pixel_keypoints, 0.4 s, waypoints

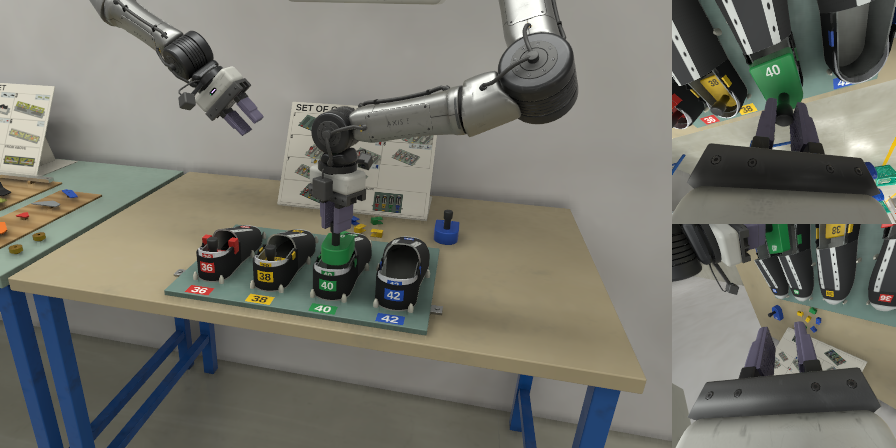R -175 -205 1052, 67 73 13, -70 57 44, 27. L 1 -3 969, -2 92 39, 72 28 -63, 20. Base. Camera 538, 2 -92 -39

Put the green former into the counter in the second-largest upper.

R371279500 L499414506500509512493503499
